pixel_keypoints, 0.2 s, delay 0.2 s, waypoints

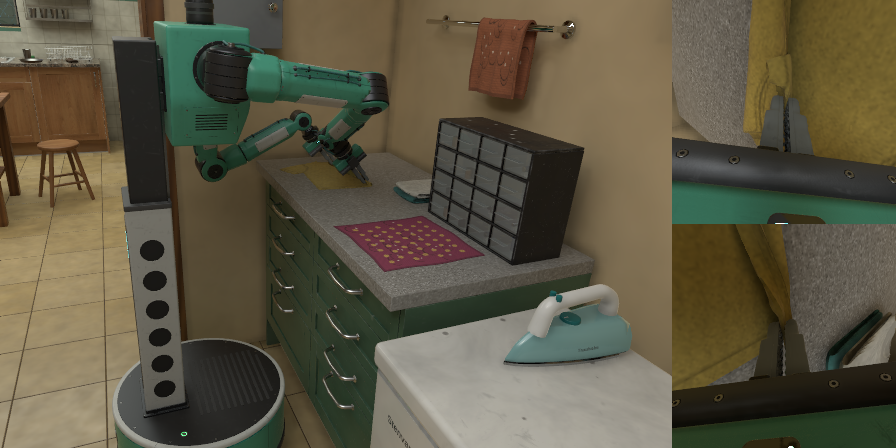R 101 -163 1865, 56 66 49, 76 -65 1, 4. L -17 -252 2043, 56 66 50, -76 65 -1, 3. Base. Camera 1485, 5 -92 -38

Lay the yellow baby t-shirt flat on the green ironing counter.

R508397500523436501530427500 L476374501494408501495405501 B500500500
